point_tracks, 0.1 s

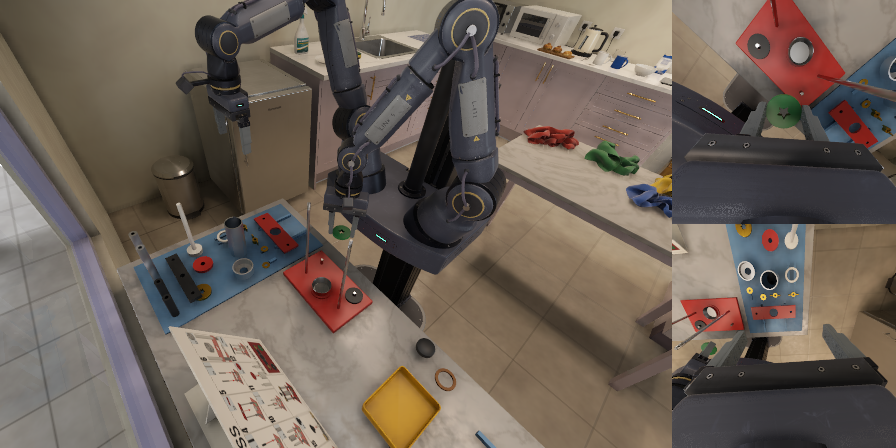R -259 -217 764, -9 71 70, -67 -56 48, 110. L 16 18 831, -10 80 60, -98 -17 5, 49. Base. Camera 762, 9 -71 -70
0: (225.4, 89.3, 0.681)
1: (246.7, 148.8, 0.733)
2: (220.4, 127.1, 0.795)
10: (346.4, 192.4, 0.759)
11: (328.5, 227.4, 0.833)
12: (353.2, 231.7, 0.829)
base: (0.000, 0.000, 0.000)

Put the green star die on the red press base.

0: (225.4, 89.3, 0.680)
1: (246.6, 148.8, 0.733)
2: (220.4, 127.2, 0.795)
10: (336.6, 207.6, 0.790)
11: (320.8, 240.1, 0.864)
12: (343.4, 243.8, 0.861)
